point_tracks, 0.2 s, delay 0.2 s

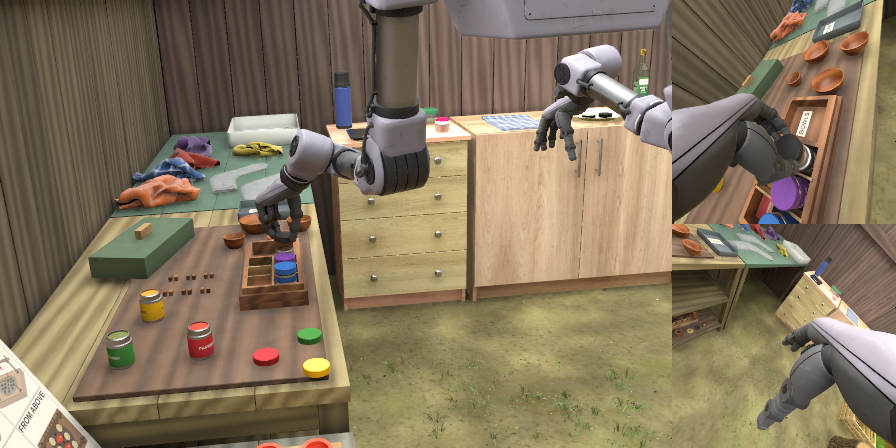R 497 -166 1567, 5 95 31, -32 -28 90, 96, tips 15 -12 123, 26 105 124, 5 106 125, -16 106 122, -40 102 103. L -113 20 1505, 5 95 31, 77 16 -62, 36, tips 14 -21 124, 23 -72 125, 5 -72 125, -12 -42 56, -28 -40 51. Base. Camera 600, -5 -95 -31
0: (557.5, 96.0, 1.529)
1: (571.0, 154.3, 1.515)
2: (539.8, 144.7, 1.619)
3: (0.015, -0.012, 0.123)
4: (0.026, 0.105, 0.124)
5: (0.005, 0.106, 0.125)
6: (-0.016, 0.106, 0.122)
7: (-0.040, 0.102, 0.103)
10: (278.8, 178.7, 1.468)
11: (292.4, 234.5, 1.488)
12: (273.8, 230.2, 1.522)
13: (0.014, -0.021, 0.124)
14: (0.023, -0.072, 0.125)
15: (0.005, -0.072, 0.125)
16: (-0.012, -0.042, 0.056)
17: (-0.028, -0.040, 0.051)
base: (0.000, 0.000, 0.000)

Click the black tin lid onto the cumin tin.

10: (278.8, 181.6, 1.469)
11: (289.9, 236.7, 1.494)
12: (276.3, 233.5, 1.519)
13: (0.020, -0.063, 0.108)
14: (0.021, -0.049, 0.118)
15: (0.005, -0.051, 0.117)
16: (-0.011, -0.041, 0.057)
17: (-0.027, -0.040, 0.051)
